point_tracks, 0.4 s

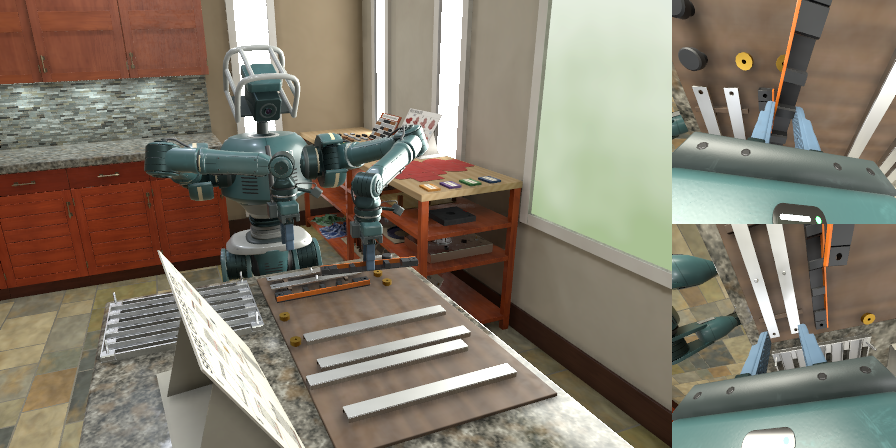R -128 48 1321, 3 94 33, 33 30 -90, 39. L 86 101 1298, 4 95 32, 16 31 -94, 26. Base. Camera 1524, -3 -94 -33
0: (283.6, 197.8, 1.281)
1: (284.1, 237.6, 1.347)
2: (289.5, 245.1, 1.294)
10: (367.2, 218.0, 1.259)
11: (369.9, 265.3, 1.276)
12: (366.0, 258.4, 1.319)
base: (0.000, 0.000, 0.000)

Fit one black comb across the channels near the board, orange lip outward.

0: (283.8, 197.7, 1.281)
1: (284.2, 237.6, 1.348)
2: (289.5, 245.1, 1.295)
10: (367.1, 202.0, 1.314)
11: (366.6, 245.7, 1.345)
12: (368.5, 243.1, 1.362)
